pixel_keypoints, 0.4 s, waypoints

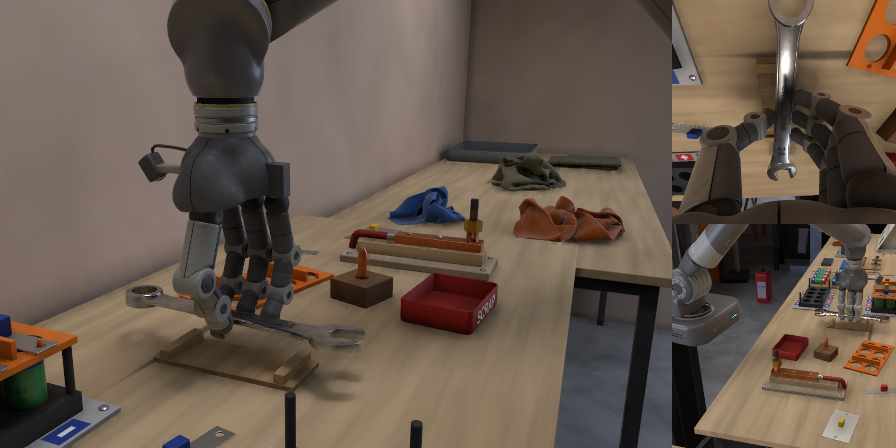R -103 84 623, -1 97 26, 45 -23 86, 19, tips 0 -23 175, 30 20 178, 0 20 178, -30 20 178. Camera 286, 1 -97 -23

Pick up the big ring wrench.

R392443500390622511404610490t500521492i500488496m500488496r500488496
